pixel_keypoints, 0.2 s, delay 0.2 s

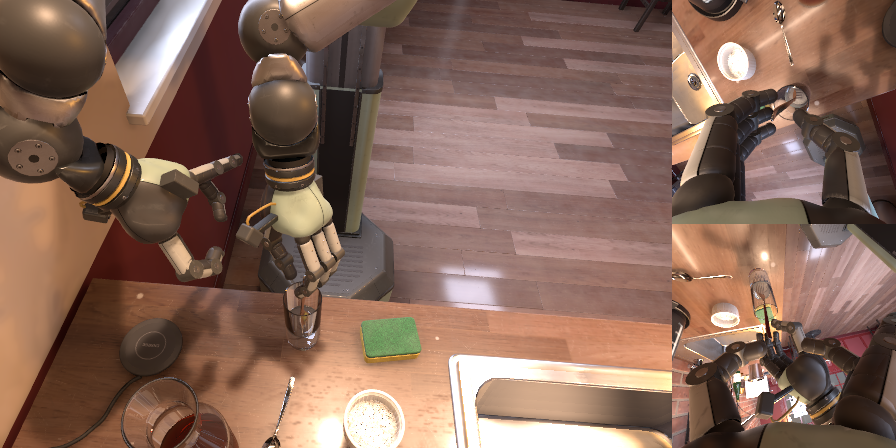R -143 16 537, 47 38 80, -4 -89 45, 36, tips 0 -27 129, 23 103 129, 0 26 131, -23 103 129. L -49 70 592, 4 84 54, -82 -28 50, 22, tips 0 20 145, 23 -16 146, 0 -20 147, -23 -16 146. Camera 1619, 6 -62 -78

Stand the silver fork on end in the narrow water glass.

R308456500t500500501i500500500m500500500r500500500 L458433461450542472483562457t500510500i500488500m500491500r500488500
